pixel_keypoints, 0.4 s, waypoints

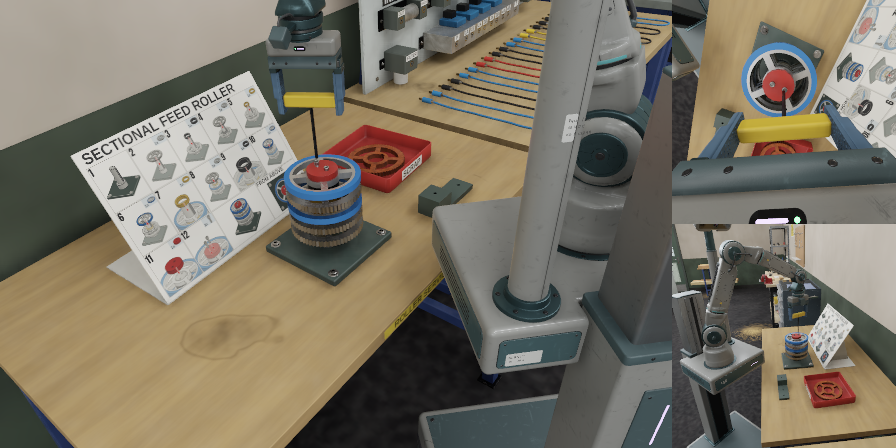R -43 -199 929, 8 80 59, -97 -7 22, 89. Base. Camera 682, -7 -80 -59

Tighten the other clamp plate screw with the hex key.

R467219502497312538450339466 B500500500
